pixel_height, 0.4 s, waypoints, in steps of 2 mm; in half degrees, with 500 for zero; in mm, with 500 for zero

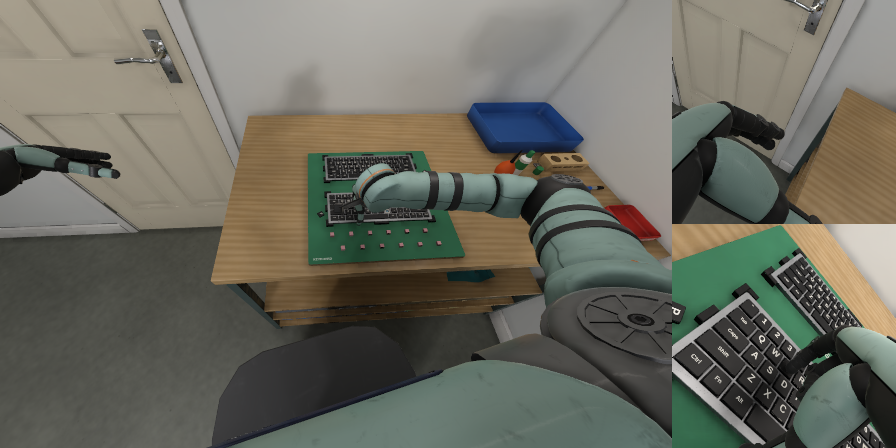R 74 510 372, 0 100 -8, -7 8 99, 47, tips 13 -1 103, 12 80 102, 5 37 62. L -338 258 262, 68 57 46, 70 -33 -63, 81, tips 13 10 103, 18 -89 104, 3 -89 105. Camera 1360, 3 84 54, 100 -3 0

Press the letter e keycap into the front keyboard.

R352205433497498499477t500516488i502481489m500500500 L107163551500500500500
